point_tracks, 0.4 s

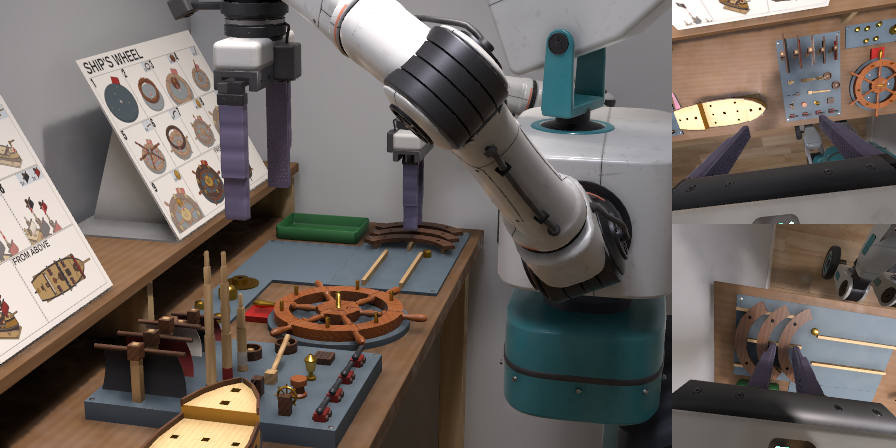R 136 -7 1978, 1 96 27, -26 26 -93, 30. L -82 -35 1199, 1 96 28, 26 -27 93, 128. Base. Camera 584, -1 -96 -27
0: (412.8, 152.3, 1.945)
1: (414.7, 215.2, 2.001)
2: (409.1, 222.6, 1.955)
10: (255.5, 78.5, 1.166)
11: (279.3, 174.5, 1.267)
12: (235.1, 207.9, 1.130)
base: (0.000, 0.000, 0.000)

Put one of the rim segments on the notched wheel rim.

0: (413.1, 162.9, 1.951)
1: (415.1, 225.4, 2.007)
2: (409.4, 232.9, 1.961)
10: (255.4, 78.6, 1.166)
11: (279.2, 174.6, 1.268)
12: (234.9, 208.0, 1.130)
